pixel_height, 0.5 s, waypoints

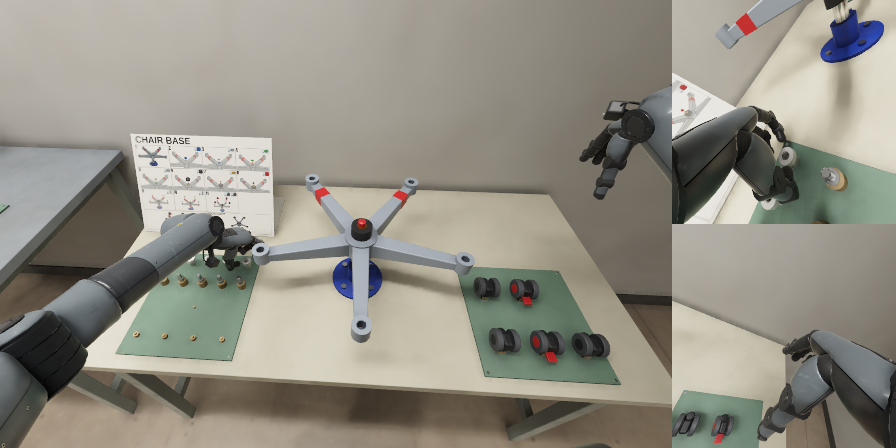R 490 340 463, 1 100 0, 41 0 91, 96, tips 17 -13 122, 29 106 123, 6 107 125, -18 107 121. L -254 682 520, 0 100 0, -67 0 -74, 22, tips 17 -20 108, 26 -72 109, 6 -44 74, -13 -40 67. Base. Head -10 46. Camera 711, 0 72 70, 100 0 0

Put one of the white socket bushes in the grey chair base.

R596172371500500500500 L246261021500500500496t500495499i499505500m500500500r500499499 B500500500 E499500
